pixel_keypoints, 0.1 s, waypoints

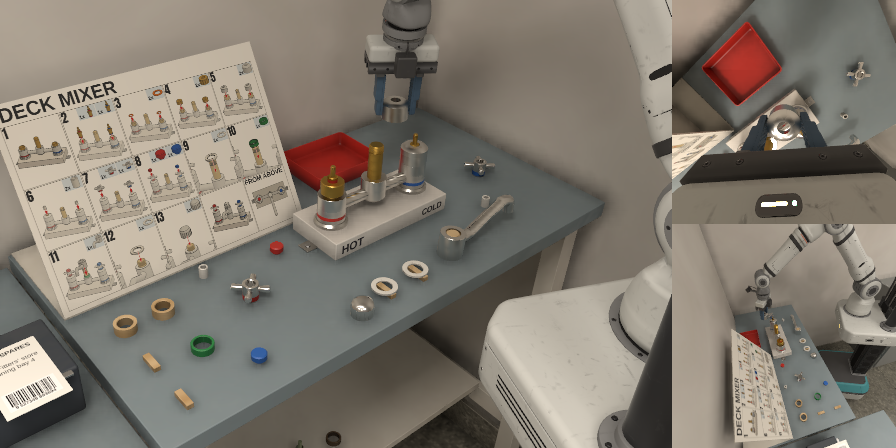R 99 -198 1283, -5 76 65, 99 -4 13, 45. Camera 725, 4 -82 -57

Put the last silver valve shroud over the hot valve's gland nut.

R532248434507353437543349439
